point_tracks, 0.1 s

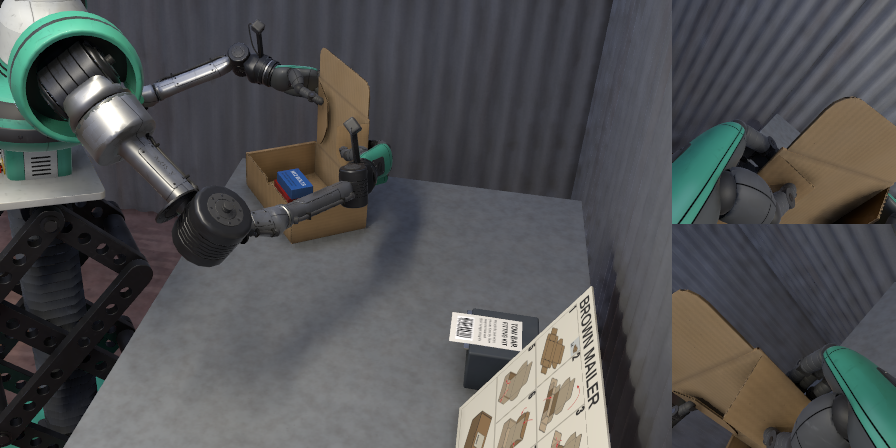R 39 -151 1727, -44 -25 86, 90 -20 39, 32, tips 14 23 124, 18 71 125, 5 69 125, -13 68 122, -27 70 109. L -29 -262 1840, 45 69 -57, -88 22 -43, 3, tips 15 -43 120, 21 -60 124, 4 -62 124, -13 -62 122, -27 -64 109. Base. Camera 1727, 4 -85 -53
0: (383.7, 158.5, 1.623)
1: (342.8, 149.2, 1.717)
2: (365.9, 144.8, 1.737)
3: (0.014, 0.023, 0.124)
4: (0.018, 0.071, 0.125)
5: (0.005, 0.069, 0.125)
6: (-0.013, 0.068, 0.122)
7: (-0.027, 0.070, 0.109)
10: (297.3, 66.5, 1.909)
11: (316.5, 100.3, 1.835)
12: (326.1, 98.6, 1.845)
13: (0.015, -0.043, 0.120)
14: (0.021, -0.060, 0.124)
15: (0.004, -0.062, 0.124)
16: (-0.013, -0.062, 0.122)
17: (-0.027, -0.064, 0.109)
base: (0.000, 0.000, 0.000)

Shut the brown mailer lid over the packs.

0: (384.3, 162.0, 1.612)
1: (341.0, 152.7, 1.704)
2: (370.3, 147.4, 1.729)
3: (0.015, 0.013, 0.124)
4: (0.019, 0.076, 0.125)
5: (0.005, 0.074, 0.125)
6: (-0.013, 0.074, 0.122)
7: (-0.027, 0.077, 0.109)
10: (296.5, 66.8, 1.908)
11: (316.0, 100.6, 1.835)
12: (324.4, 99.1, 1.843)
13: (0.018, -0.059, 0.112)
14: (0.021, -0.047, 0.119)
15: (0.004, -0.058, 0.122)
16: (-0.012, -0.057, 0.120)
